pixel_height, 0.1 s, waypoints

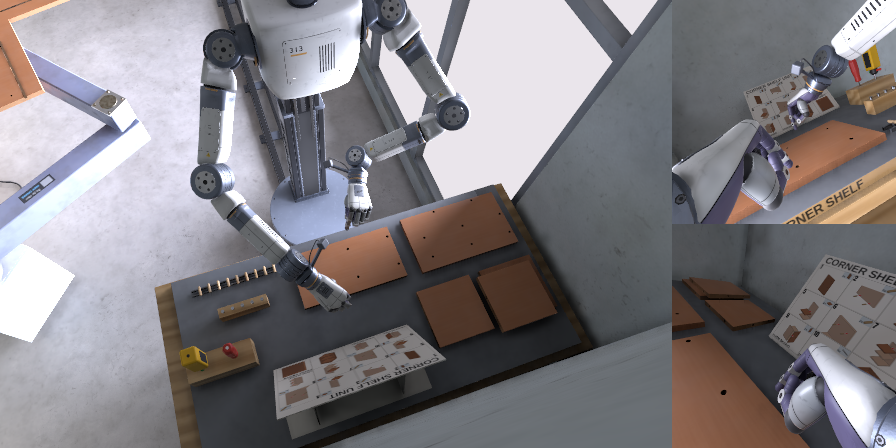R 33 1345 392, 38 92 9, 68 -21 -71, 0, tips 21 44 81, 17 48 124, 6 43 74, -10 40 66, -22 39 59. L 39 1324 619, -21 77 -60, -19 57 80, 0, tips 21 -44 81, 17 -48 124, 6 -43 74, -10 -40 66, -22 -39 60. Base. Camera 1412, 0 90 43, 100 0 0

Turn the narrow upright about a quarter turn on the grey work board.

R345296068500501500500t500500500i500501500m500500500r500500500l501500500 L346228068501499500500t501499500i500500500m500500500r500500500l501500500 B500500500
